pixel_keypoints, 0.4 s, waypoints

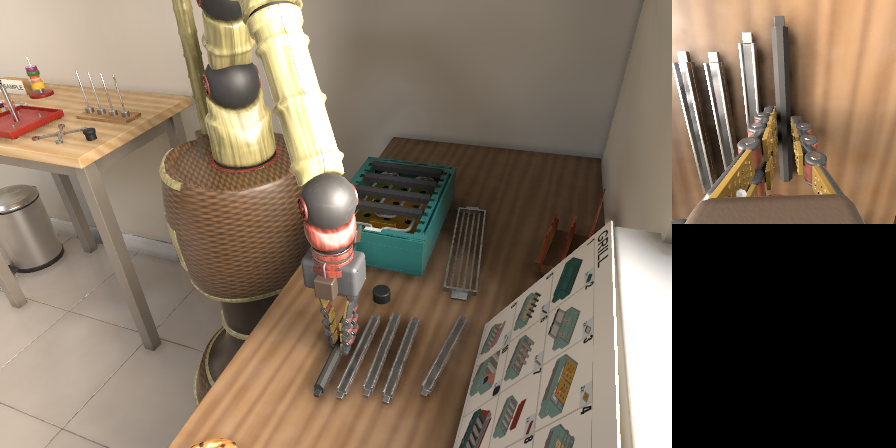R 7 197 867, 7 83 56, -93 -15 33, 15. Base. Camera 1458, -6 -83 -55

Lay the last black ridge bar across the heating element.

R500536493513619497497619489 B500500500
